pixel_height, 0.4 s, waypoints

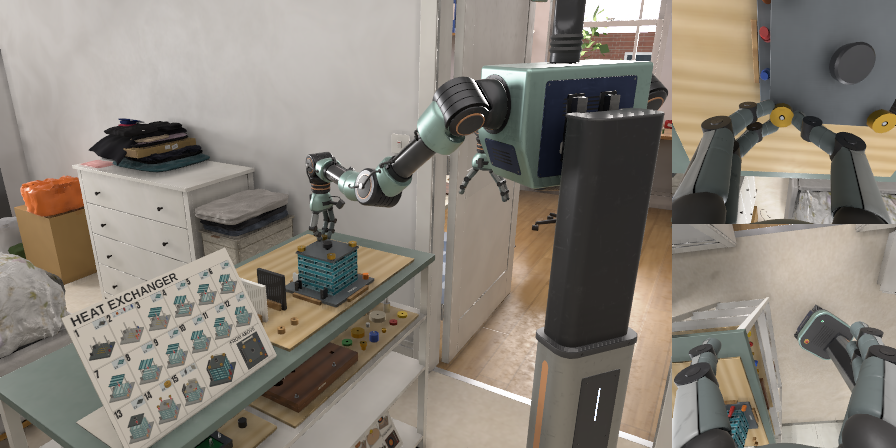R 491 533 1763, 1 100 -1, 79 -1 -61, 126, tips 0 -80 143, 12 78 144, -12 79 144. L -61 605 1597, -1 100 1, -57 0 -82, 14, tips 0 16 144, 12 -18 147, -12 -13 145. Base. Camera 759, -1 33 94, 100 3 0

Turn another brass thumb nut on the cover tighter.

R482193227500500500500t500501500i500500500m500500500 L322234154500499500486t500481491i500521490m500510496 B500500500
